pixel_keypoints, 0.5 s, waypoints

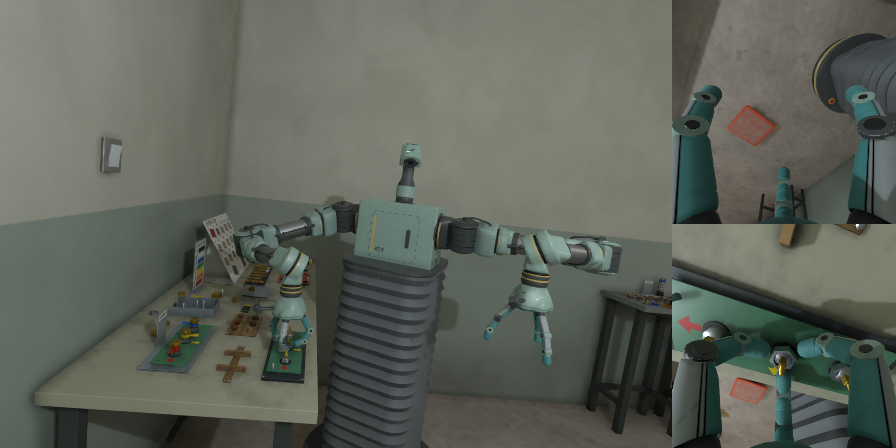R -135 344 1039, -7 99 8, 14 -7 99, 35, tips 0 -26 132, 22 12 132, -22 12 132. L 462 294 918, -12 99 11, -92 -15 36, 142, tips 0 82 147, 71 -41 147, -71 -41 147. Base. Camera 488, 11 -99 -11

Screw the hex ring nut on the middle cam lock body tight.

R453620499453688502448676498t500500500i500500500m500500501 L693606500 B500500500
